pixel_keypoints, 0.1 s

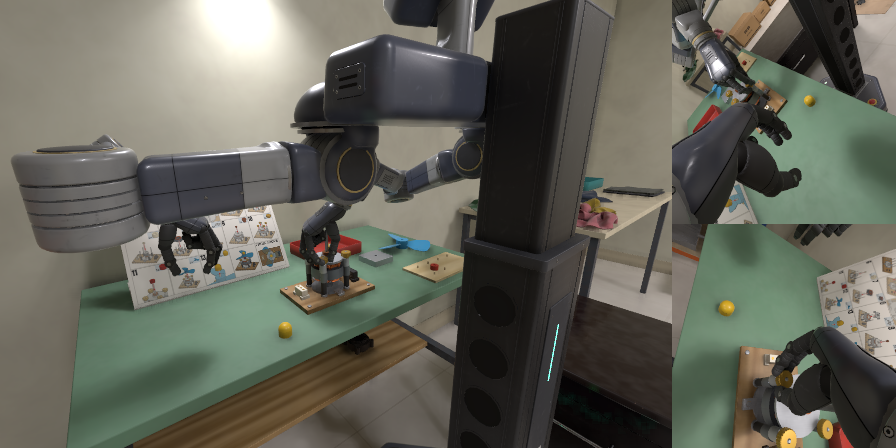R -29 85 758, 12 94 32, -98 16 -11, 13, tips 8 31 123, 24 52 122, 7 66 125, -10 43 56, -22 42 50. L -281 84 617, 1 96 26, -96 9 -27, 40, tips 15 -19 124, 24 -74 125, 7 -74 125, -10 -40 66, -22 -39 59. Base. Camera 388, -2 -97 -26

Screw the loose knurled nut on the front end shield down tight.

R478478506494548507477551506t501498499i500504500m501503500r500500500l500500500 L348473502339566502372560502t500500500i500500500m500500500r500500500l500500500 B500500500
